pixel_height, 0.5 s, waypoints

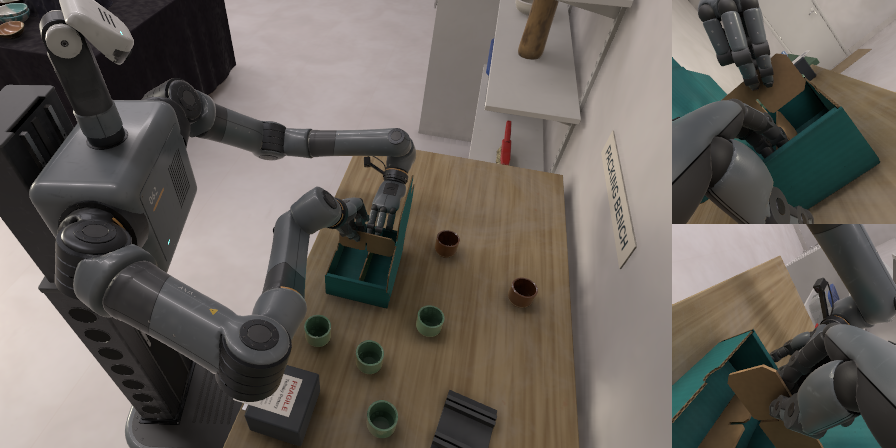R 45 808 740, 41 91 -5, 22 -5 98, 0, tips 17 41 123, 24 55 124, 6 54 124, -14 43 56. L 104 889 824, -12 92 -37, 27 39 88, 60, tips 17 -9 124, 27 -85 125, 6 -85 125, -13 -41 67. Base. Camera 941, 0 72 69, 100 0 0

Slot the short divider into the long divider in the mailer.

R357242104502500499501t506535479i498480490m500482489r500500500 L376231052500500500501t500500500i500500500m500500500r500500500
